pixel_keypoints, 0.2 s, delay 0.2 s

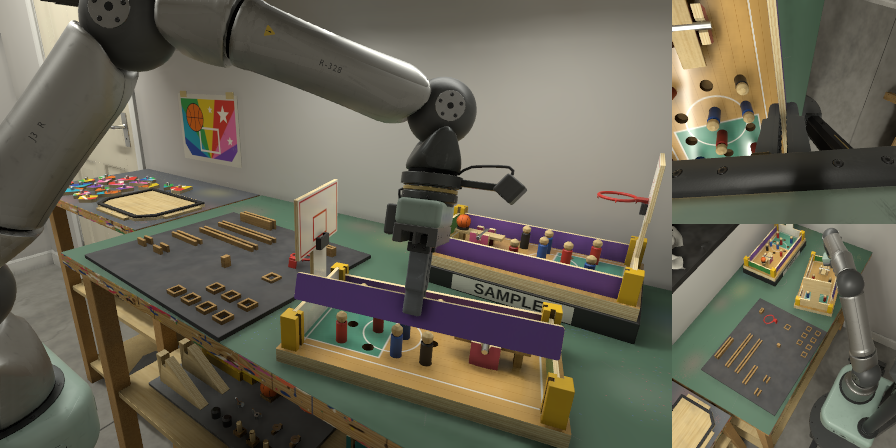R 92 93 484, -13 99 6, -38 1 -92, 5. Base. Camera 1221, 1 -94 -33

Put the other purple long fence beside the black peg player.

R591473503578619499575625508 B500500500
